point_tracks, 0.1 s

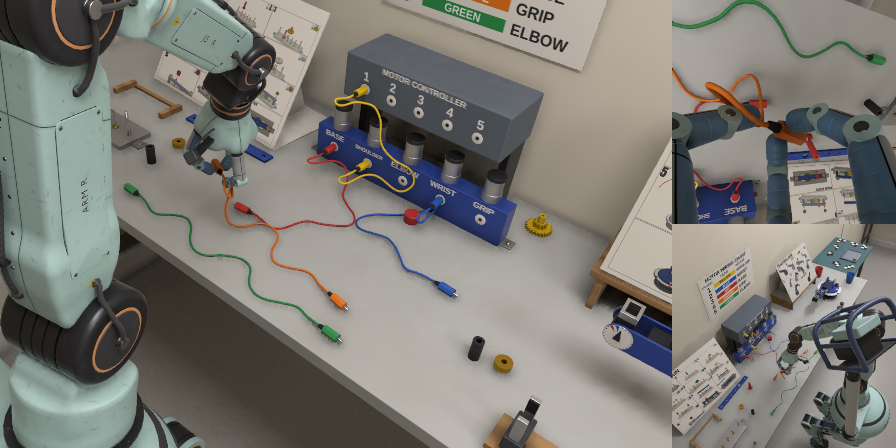R -194 -92 1027, -26 54 80, -52 -78 35, 20, tips 0 -30 140, 13 3 141, -11 -1 138. Base. Camera 729, 8 -77 -64
0: (226.5, 118.7, 0.931)
1: (223.4, 176.6, 1.020)
2: (212.3, 158.4, 1.034)
3: (0.000, -0.030, 0.140)
4: (0.013, 0.003, 0.141)
5: (-0.011, -0.001, 0.138)
base: (0.000, 0.000, 0.000)

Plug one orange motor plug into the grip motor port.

0: (253.9, 133.0, 0.898)
1: (246.2, 183.0, 0.996)
2: (241.0, 170.0, 1.005)
4: (0.000, 0.000, 0.133)
5: (0.000, 0.000, 0.133)
